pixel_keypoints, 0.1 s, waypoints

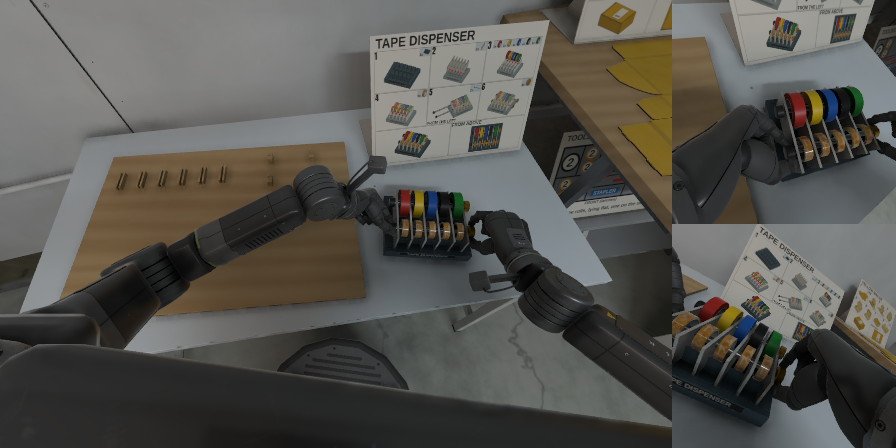R 292 17 634, -10 5 99, 7 -100 6, 10, tips 15 29 124, 16 65 125, 7 44 70, -10 40 62, -21 39 56. L 118 4 643, 65 63 42, -7 60 -80, 7, tips 16 -31 124, 15 -63 125, 6 -44 70, -10 -40 62, -21 -40 56. Base. Head 7 58. Camera 621, -1 -50 -86

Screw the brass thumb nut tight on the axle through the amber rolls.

R670460534636515493634503507t502514496i501489497m500500496r500500497l501500499 L518474448552508511553496488t501486496i502513496m500500496r500500497l500499497 B500500500 E499500
